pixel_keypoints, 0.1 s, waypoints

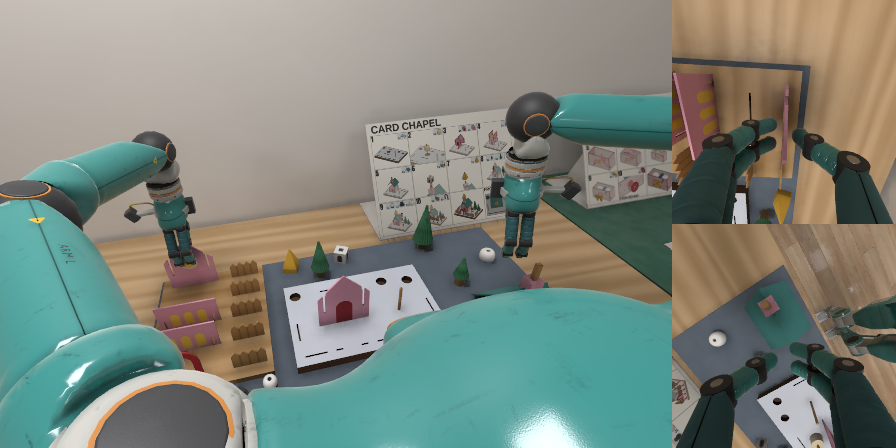R 319 38 675, 13 83 54, -25 56 -79, 13, tips 0 -16 146, 12 14 147, -12 15 147. L -317 64 792, 2 82 58, -24 -55 80, 16, tips 0 17 146, 12 -16 147, -12 -16 147. Base. Camera 1429, -3 -82 -58

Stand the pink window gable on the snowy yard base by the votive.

R710441499690521503697534508t500501500i500499499m500500500 L336473500352535503350553496t500500500i500500500m500500500 B499500500
